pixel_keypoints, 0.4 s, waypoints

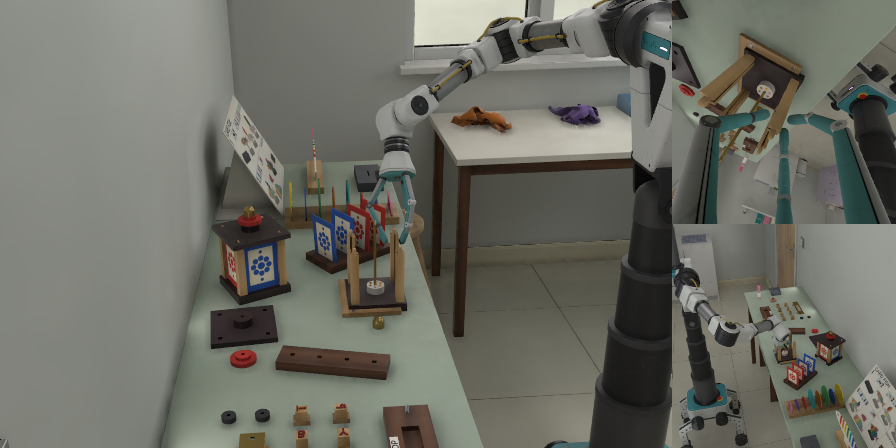R 146 32 1778, 1 98 -22, 100 -1 -2, 25, tips 0 -31 200, 11 6 199, -11 7 199. Base. Camera 872, -3 -92 -40

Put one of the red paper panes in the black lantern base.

R565419505551492508572493504t500500500i500501500m500500500 B500500500
